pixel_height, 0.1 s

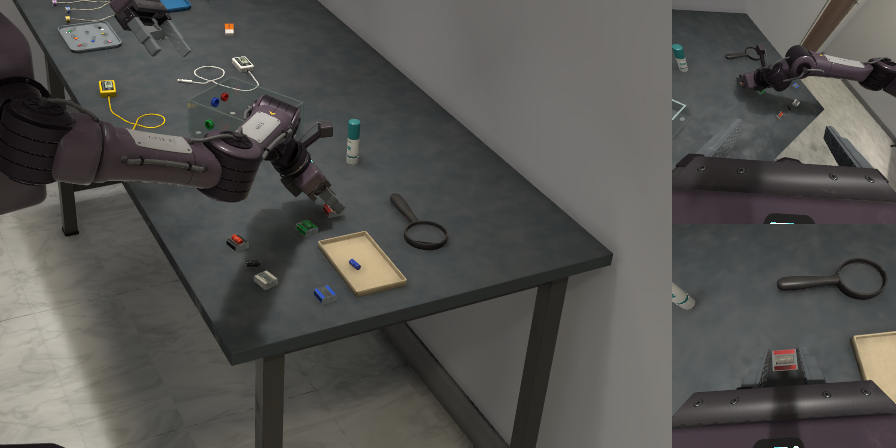R 45 1144 1850, 59 77 25, 39 0 -92, 37. L -270 863 1904, 62 60 -51, -34 -39 -86, 110. Camera 1172, 2 54 84, 100 -4 0

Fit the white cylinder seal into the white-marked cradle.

R332199028500500500482 L168048308500500500500
